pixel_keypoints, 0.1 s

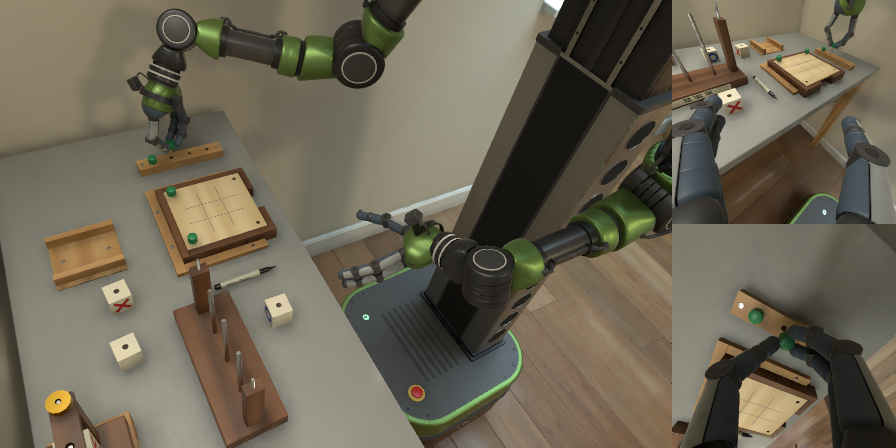R -354 -173 1099, -12 65 75, 45 -64 62, 8, tips 0 -13 144, 12 13 146, -12 13 146. L 37 38 916, -94 3 33, 21 -73 66, 126, tips 0 75 145, 12 -74 147, -12 -74 147. Base. Camera 1619, 11 -65 -75

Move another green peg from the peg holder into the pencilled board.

R337300481341376485347368480t500504499i500496499m500497499 L587528500 B500500500
